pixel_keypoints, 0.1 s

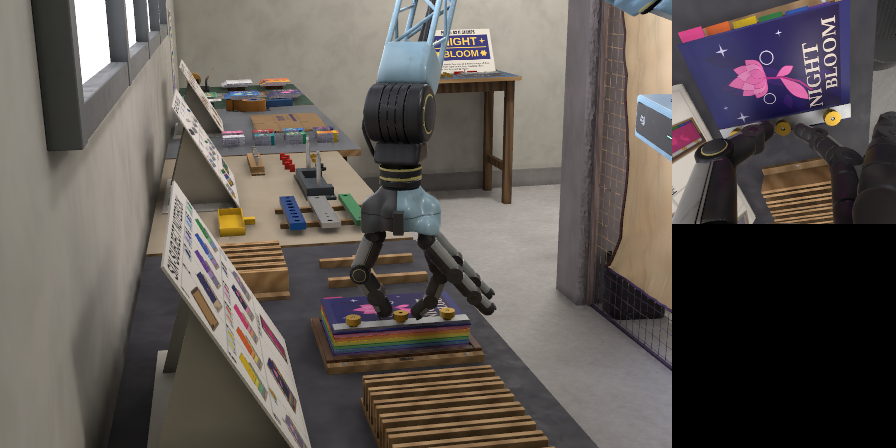R 95 116 1278, 2 97 25, 99 1 -13, 25, tips 0 -25 176, 30 122 159, 0 23 178, -30 122 160. Camera 526, -2 -97 -26

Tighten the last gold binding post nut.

R562500501548622495580618505t500500500i500504496m500500500r500504496
